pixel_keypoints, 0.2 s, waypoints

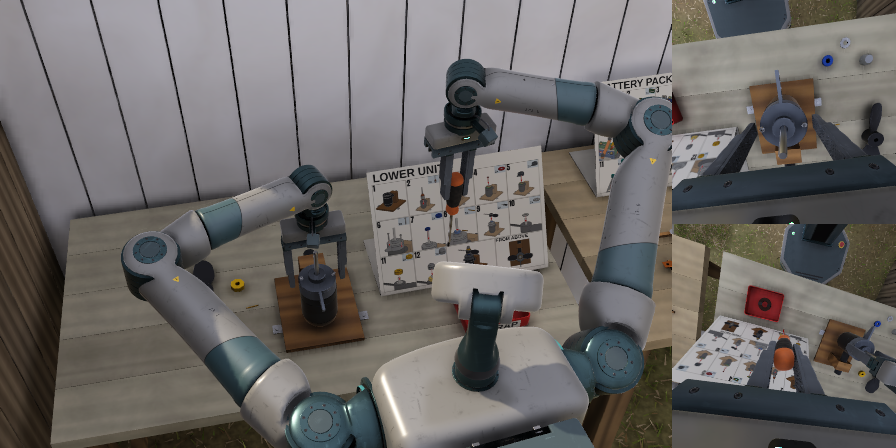R 241 -69 1609, 2 71 70, -95 23 -21, 29. L -42 113 1717, 4 71 70, -98 17 -12, 98. Camera 2287, -3 -71 -70

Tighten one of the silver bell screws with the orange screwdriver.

R618380499618447497609451501 L475482469451550471505537471
